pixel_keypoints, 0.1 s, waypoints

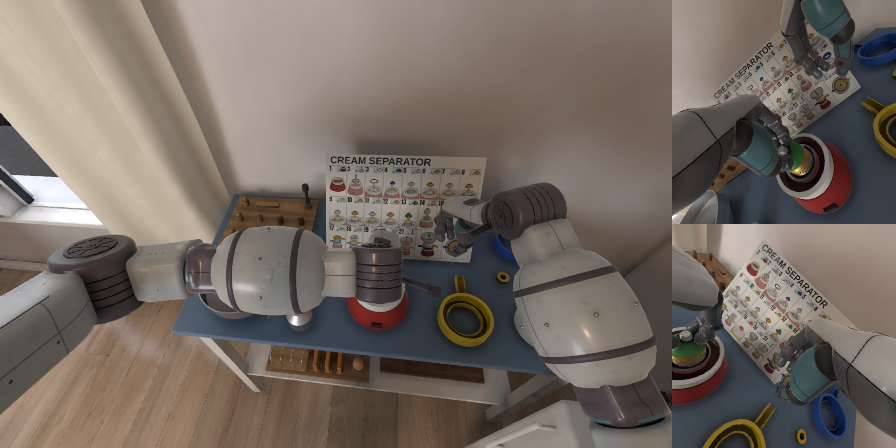R 272 43 762, 6 65 76, -24 -73 64, 26, tips 21 35 153, 34 82 154, 9 81 154. L 104 110 757, 0 57 82, -17 81 -56, 15, tips 21 -40 153, 34 -76 155, 9 -76 154. Base. Camera 810, -6 -65 -76

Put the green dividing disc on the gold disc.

R626473500619539497608513503t500500499i500501500m500501500 L550532506542577510544565500t500494499i499502499m500503499 B500500500
